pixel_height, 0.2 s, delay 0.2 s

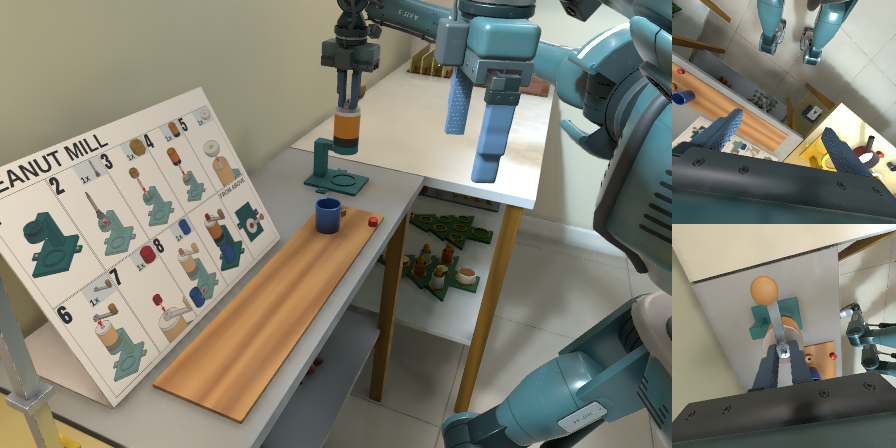R 42 326 1045, 1 100 0, 92 -1 -38, 16. L 141 182 468, 0 100 0, 1 0 -100, 110. Base. Camera 523, 3 52 86, 100 -5 0

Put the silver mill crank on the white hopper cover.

R347101196500500499522 B500500500
